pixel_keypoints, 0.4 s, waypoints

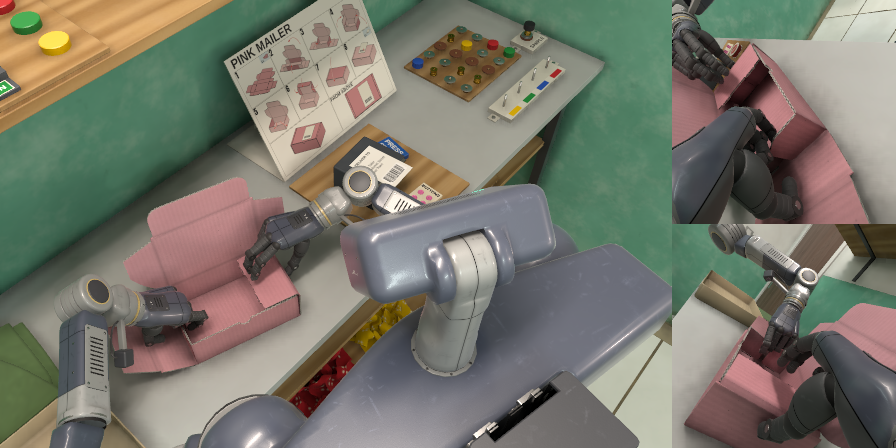R -127 89 1260, -48 74 47, -73 -3 -68, 68, tips 15 -2 124, 24 81 126, 6 81 126, -9 40 66, -21 39 60. L -296 206 1239, -5 54 84, -91 33 -26, 26, tips 16 -18 107, 16 -75 108, 6 -44 74, -10 -40 66, -22 -39 60. Base. Camera 1117, -1 -63 -78

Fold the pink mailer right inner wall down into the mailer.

R462499504449568500419569509t500512501i500498500m500498499r500500497l500500498 L331624506331674505351661504t500500500i500500500m500501502r501499500l501500499 B500500500
